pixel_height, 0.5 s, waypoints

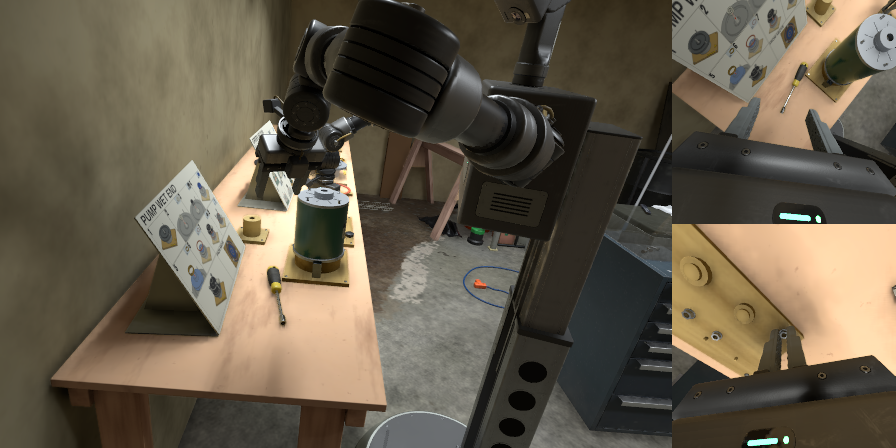R 5 562 1414, 0 100 0, -87 0 50, 10. L -84 257 753, -24 87 44, 88 0 48, 65. Base. Camera 575, 4 39 92, 99 -10 0

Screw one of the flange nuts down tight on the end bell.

R322205047500492500497 L278188318 B500500500
